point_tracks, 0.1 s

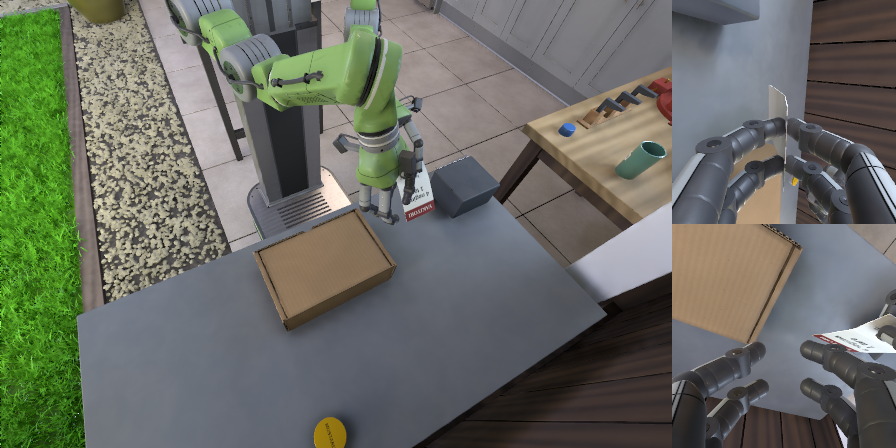R 102 -35 569, 25 59 77, 54 -74 39, 28, tips 19 -22 146, 18 22 147, -18 22 147, -18 -22 146. L 152 -113 647, 38 92 6, 27 -5 -96, 0, tips 18 7 146, 18 -5 146, -18 -6 145, -18 6 146. Base. Camera 1449, 2 -53 -85
0: (381.3, 154.4, 0.477)
1: (384.1, 213.4, 0.559)
2: (396.3, 194.7, 0.578)
3: (0.019, -0.022, 0.146)
4: (0.018, 0.022, 0.147)
5: (-0.018, 0.022, 0.147)
6: (-0.018, -0.022, 0.146)
10: (386.0, 114.9, 0.640)
11: (409.8, 167.8, 0.638)
12: (405.1, 169.9, 0.657)
13: (0.018, 0.007, 0.146)
14: (0.018, -0.005, 0.146)
15: (-0.018, -0.006, 0.145)
16: (-0.018, 0.006, 0.146)
base: (0.000, 0.000, 0.000)

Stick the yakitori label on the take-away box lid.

0: (381.0, 154.6, 0.476)
1: (384.0, 213.4, 0.559)
2: (396.2, 194.8, 0.578)
4: (0.018, 0.021, 0.146)
6: (-0.018, -0.021, 0.146)
10: (385.8, 115.0, 0.640)
11: (409.6, 167.9, 0.638)
12: (404.9, 170.0, 0.657)
13: (0.019, -0.001, 0.143)
14: (0.018, 0.005, 0.140)
15: (-0.018, 0.004, 0.141)
16: (-0.018, -0.007, 0.140)
base: (0.012, -0.055, 0.000)
